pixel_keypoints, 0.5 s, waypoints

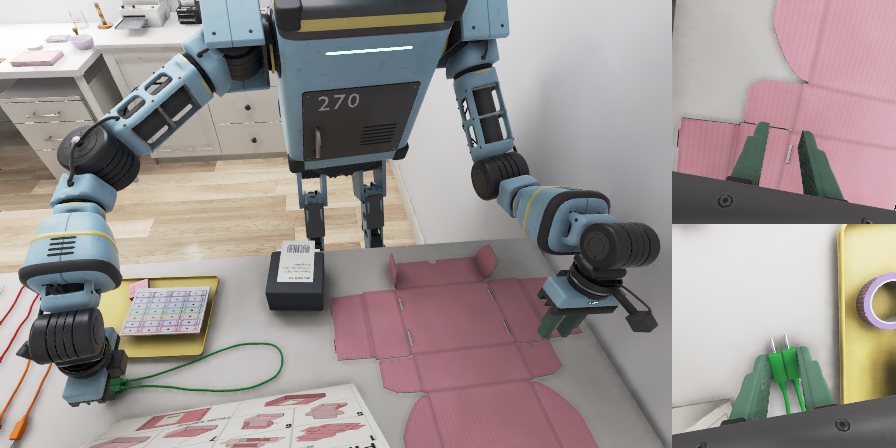R -421 300 635, -19 68 71, -19 -73 65, 26. L 406 196 633, -6 79 61, -99 1 -12, 30. Base. Camera 693, 1 -67 -74

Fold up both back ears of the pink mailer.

R251695482269759479277712490 L749590500
